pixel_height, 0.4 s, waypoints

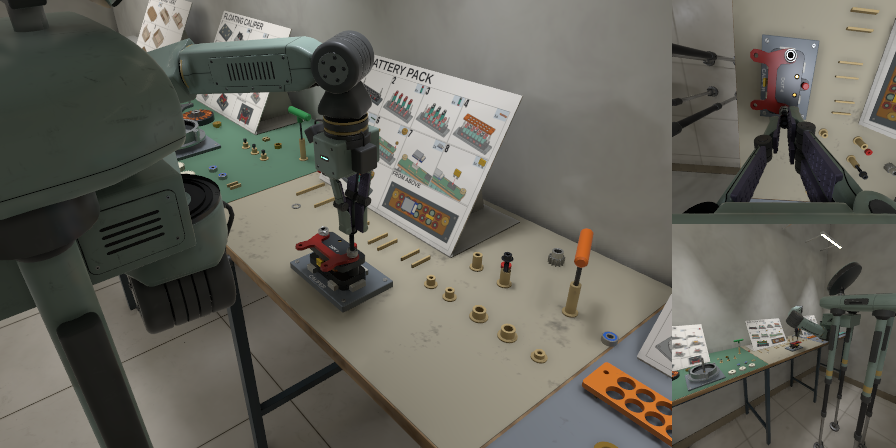R -1 437 730, 0 100 1, 76 0 65, 9. Base. Camera 572, -3 52 86, 100 5 0

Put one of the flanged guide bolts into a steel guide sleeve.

R350225125499501499491 B500500500
